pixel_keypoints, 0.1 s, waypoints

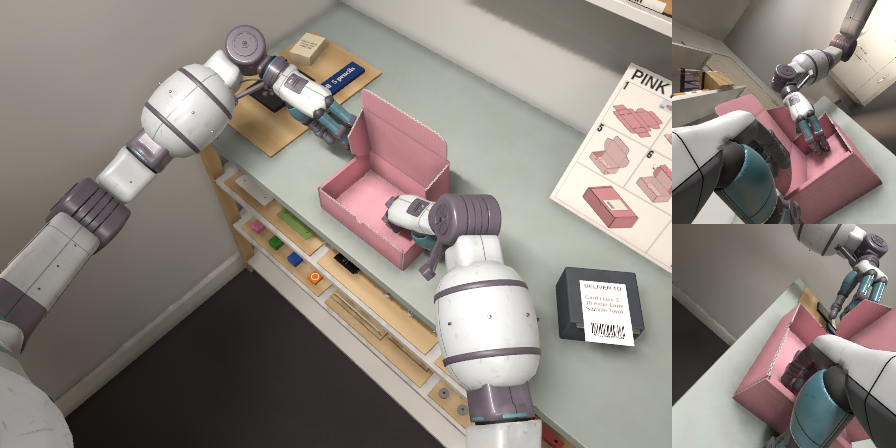R 161 27 1127, 23 39 89, -70 -57 43, 80, tips 21 7 153, 30 107 155, 6 108 155. L 4 -178 1167, 55 58 60, -62 -20 76, 44, tips 21 -25 154, 30 -90 154, 5 -87 154. Base. Camera 1780, -7 -56 -82

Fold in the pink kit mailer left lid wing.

R569492524599551516560509522t500500500i505508500m500500500 L474310488496368495518375492t500500500i500499500m500496501 B500500500
